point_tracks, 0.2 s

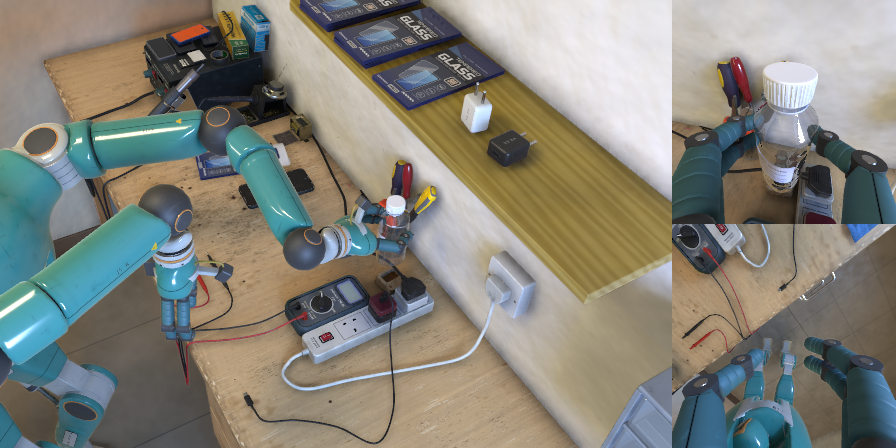R -236 144 1149, -3 69 72, -6 72 -69, 45, tips 0 -32 146, 12 30 147, -12 30 146. L 111 4 1391, 70 -16 70, 65 55 -52, 48, tips 0 34 145, 12 -29 146, -12 -33 145. Camera 1178, 3 -70 -72
0: (175.5, 265.0, 1.063)
1: (189.7, 298.4, 1.172)
2: (181.3, 331.4, 1.127)
3: (0.000, -0.032, 0.146)
4: (0.012, 0.030, 0.147)
5: (-0.012, 0.030, 0.146)
10: (349.8, 236.3, 1.307)
11: (405.3, 235.2, 1.373)
12: (380.9, 215.6, 1.409)
13: (0.000, 0.034, 0.145)
14: (0.012, -0.029, 0.146)
15: (-0.012, -0.033, 0.145)

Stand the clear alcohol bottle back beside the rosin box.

0: (175.6, 265.7, 1.064)
1: (189.7, 298.9, 1.172)
2: (181.2, 332.0, 1.127)
10: (371.8, 244.3, 1.321)
11: (419.7, 235.4, 1.397)
12: (398.5, 221.7, 1.422)
13: (0.000, 0.018, 0.142)
14: (0.012, -0.020, 0.144)
15: (-0.012, -0.019, 0.142)
